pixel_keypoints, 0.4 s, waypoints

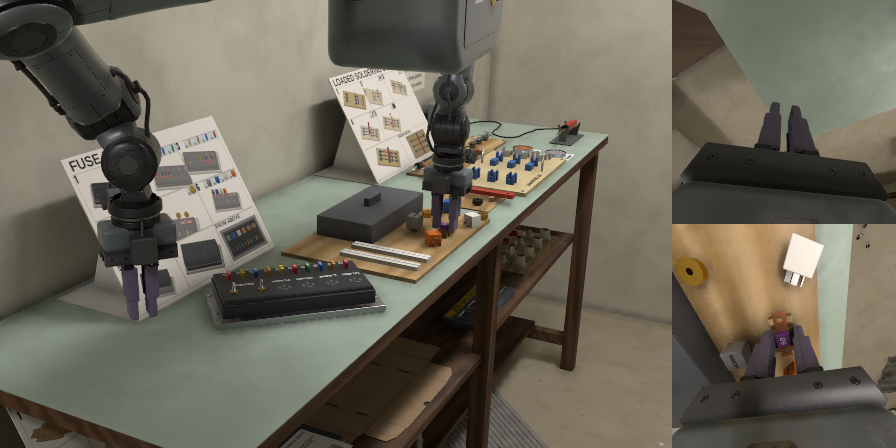R 235 -2 1895, -1 95 33, 88 17 -45, 27. L -263 112 1193, -1 94 33, 91 -13 39, 14. Base. Camera 649, 1 -95 -33

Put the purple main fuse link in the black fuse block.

R610417500600496498613499502 B500500500
